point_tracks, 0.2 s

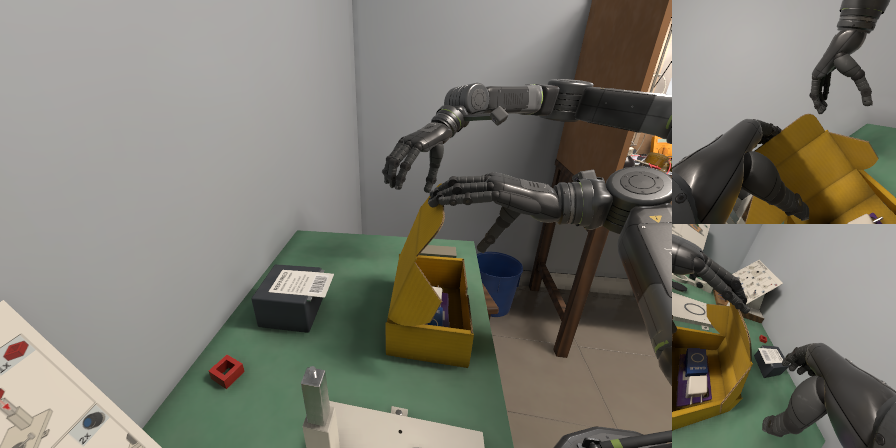R 164 -84 706, -22 94 26, -82 -3 -58, 80, tips 15 -1 124, 21 94 126, 4 94 125, -13 95 122, -27 96 107. L 210 -4 559, -62 55 57, 70 71 7, 96, tips 15 12 123, 21 -110 122, 4 -106 125, -13 -107 122, -28 -104 102. Base. Camera 471, -7 -89 -44
0: (429.0, 126.5, 0.675)
1: (427.7, 186.0, 0.735)
2: (395.6, 181.3, 0.677)
3: (0.015, -0.001, 0.124)
4: (0.021, 0.094, 0.126)
5: (0.004, 0.094, 0.125)
6: (-0.013, 0.095, 0.122)
7: (-0.027, 0.096, 0.107)
10: (526.7, 175.7, 0.491)
11: (482.5, 244.8, 0.563)
12: (436.2, 195.8, 0.555)
13: (0.015, 0.012, 0.123)
14: (0.021, -0.110, 0.122)
15: (0.004, -0.106, 0.125)
16: (-0.013, -0.107, 0.122)
17: (-0.028, -0.104, 0.102)
base: (0.000, 0.000, 0.000)

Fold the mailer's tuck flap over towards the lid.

0: (428.7, 126.6, 0.675)
1: (427.4, 186.1, 0.735)
2: (395.3, 181.4, 0.677)
3: (0.015, -0.001, 0.125)
4: (0.021, 0.095, 0.126)
5: (0.004, 0.093, 0.125)
10: (533.9, 185.4, 0.492)
11: (492.3, 254.7, 0.562)
12: (443.8, 207.0, 0.559)
14: (0.021, -0.100, 0.126)
